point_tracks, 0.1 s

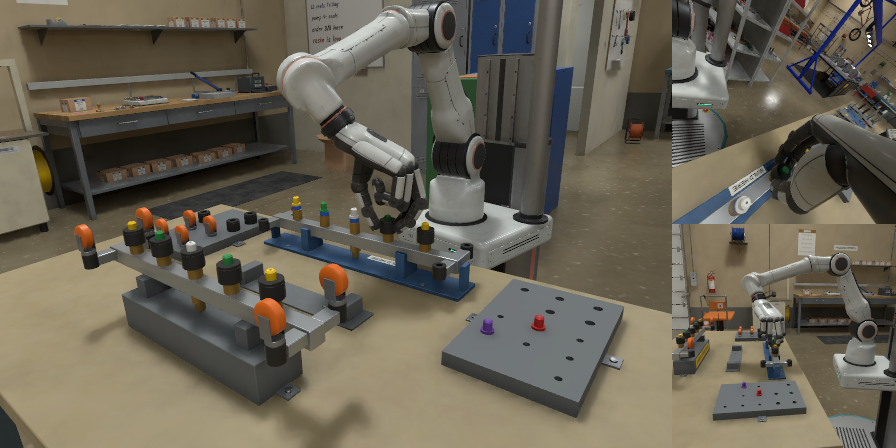R 95 -6 891, 5 94 34, 99 1 -17, 24, tips 21 45 176, 34 90 177, 9 90 177, -14 57 90, -30 56 81. Base. Camera 402, -5 -94 -33
0: (384.9, 157.1, 0.850)
1: (374.1, 219.8, 0.895)
2: (397.3, 220.0, 0.888)
3: (0.021, 0.045, 0.176)
4: (0.034, 0.090, 0.177)
5: (0.009, 0.090, 0.177)
6: (-0.014, 0.057, 0.090)
7: (-0.030, 0.056, 0.081)
base: (0.000, 0.000, 0.000)

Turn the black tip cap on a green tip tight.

0: (385.2, 156.9, 0.852)
1: (378.5, 219.0, 0.898)
2: (392.8, 220.5, 0.887)
3: (0.023, 0.054, 0.174)
4: (0.033, 0.085, 0.176)
5: (0.009, 0.086, 0.176)
6: (-0.014, 0.057, 0.086)
7: (-0.029, 0.057, 0.077)
